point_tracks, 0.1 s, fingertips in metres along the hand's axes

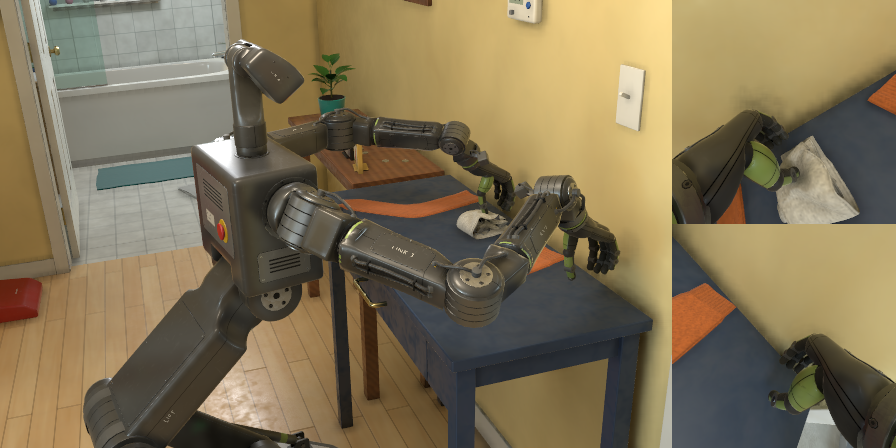R 496 91 1534, 7 92 39, 84 -26 47, 45, tips 15 17 124, 21 76 126, 4 77 125, -13 78 122, -28 80 109. L 400 -40 1907, 8 92 38, -93 20 -30, 45, tips 15 -17 124, 21 -77 125, 4 -76 125, -13 -75 121, -28 -76 110. Base. Camera 896, -5 -92 -38
0: (585.1, 213.0, 1.488)
1: (570.5, 272.9, 1.519)
2: (592.7, 263.6, 1.549)
3 thumb: (0.015, 0.017, 0.124)
4 index: (0.021, 0.076, 0.126)
5 middle: (0.004, 0.077, 0.125)
6 ring: (-0.013, 0.078, 0.122)
7 little: (-0.028, 0.080, 0.109)
10: (495.1, 161.2, 1.861)
11: (483.6, 209.5, 1.897)
12: (506.3, 204.5, 1.916)
13 thumb: (0.015, -0.017, 0.124)
14 index: (0.021, -0.077, 0.125)
15 middle: (0.004, -0.076, 0.125)
16 ring: (-0.013, -0.075, 0.121)
17 little: (-0.028, -0.076, 0.110)
base: (0.000, 0.000, 0.000)

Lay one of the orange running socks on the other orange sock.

0: (585.0, 213.0, 1.488)
1: (570.5, 272.8, 1.519)
2: (592.5, 263.5, 1.549)
4 index: (0.021, 0.077, 0.126)
10: (494.9, 160.9, 1.861)
11: (483.9, 209.1, 1.897)
12: (505.5, 204.3, 1.916)
13 thumb: (0.015, -0.018, 0.124)
14 index: (0.021, -0.076, 0.126)
16 ring: (-0.013, -0.075, 0.122)
17 little: (-0.027, -0.078, 0.109)
